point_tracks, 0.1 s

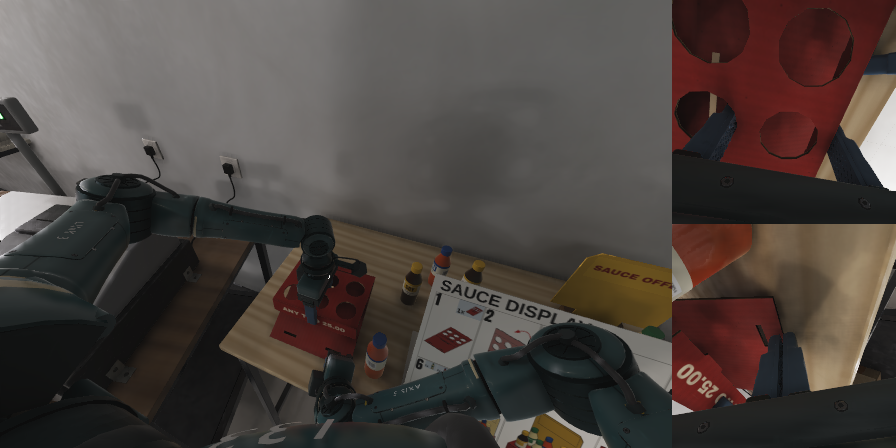R -14 308 583, -11 10 99, -25 96 -12, 1. L -37 186 623, -1 79 62, -36 58 -74, 78. Base. Camera 627, 0 -77 -64
0: (334.6, 393.4, 0.464)
1: (329.6, 359.1, 0.584)
2: (327.2, 369.1, 0.581)
10: (317.5, 267.4, 0.549)
11: (310.3, 320.1, 0.587)
12: (327.1, 286.8, 0.659)
base: (0.000, 0.000, 0.000)

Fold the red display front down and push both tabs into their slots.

0: (335.2, 393.4, 0.470)
1: (330.2, 358.7, 0.590)
2: (327.2, 371.2, 0.586)
10: (317.5, 267.1, 0.549)
11: (311.1, 318.0, 0.591)
12: (326.3, 287.9, 0.656)
